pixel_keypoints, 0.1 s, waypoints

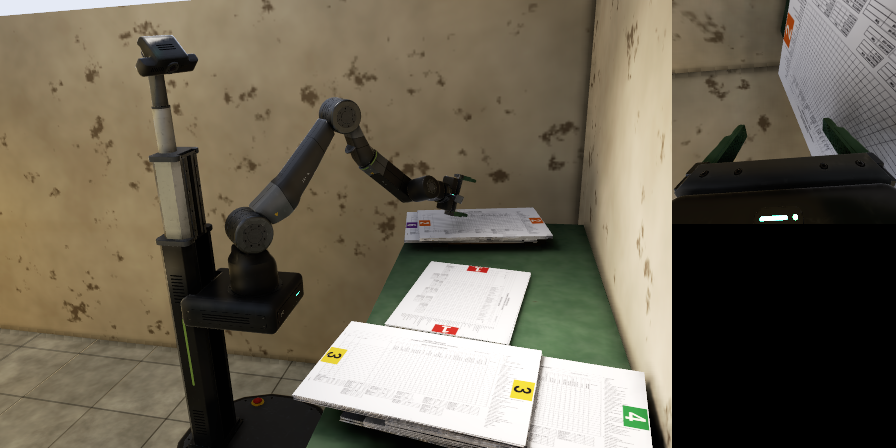R 452 -91 1977, 77 10 63, -22 97 12, 110. Base. Camera 1562, -6 -94 -33

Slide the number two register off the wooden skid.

R607452500634430499624488500 B500500500
